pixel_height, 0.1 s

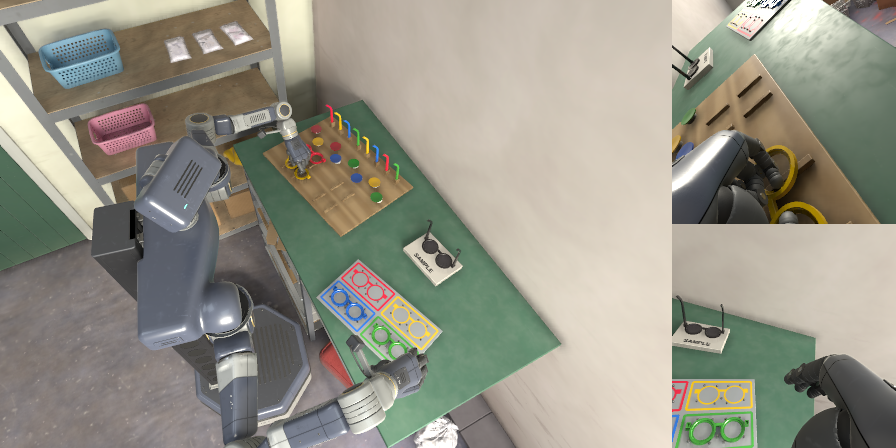R 128 966 267, -10 92 38, 95 -3 32, 96, tips 15 -12 123, 21 106 124, 4 106 125, -13 107 122, -28 104 102. L -152 1261 1099, 0 100 0, -57 0 82, 13, tips 17 -27 106, 18 -66 107, 6 -44 68, -10 -40 60, -21 -39 55. Base. Camera 1274, 0 83 55, 100 0 0

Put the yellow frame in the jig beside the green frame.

R391361308 L296168013500500500487t500497498i501504499m500500497r500499499l500499498 B500500500
